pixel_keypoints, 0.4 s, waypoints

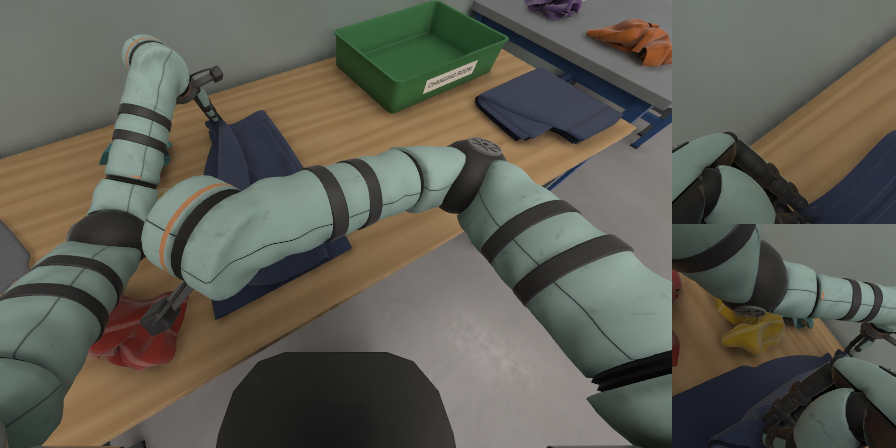R -158 40 376, 1 50 87, -64 -67 39, 0, tips 14 35 103, 19 45 106, 5 42 106. L -299 -267 618, 19 40 90, 50 75 -43, 0, tips 12 -25 105, 18 -38 104, 3 -38 105. Base. Head 0 48. Camera 479, 0 -50 -87

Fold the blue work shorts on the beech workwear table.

R346517606388577577381560579t502523489i497482491m499491495 L335286528378348526377343521t504470488i497517491m502508495 B500500500 E500500
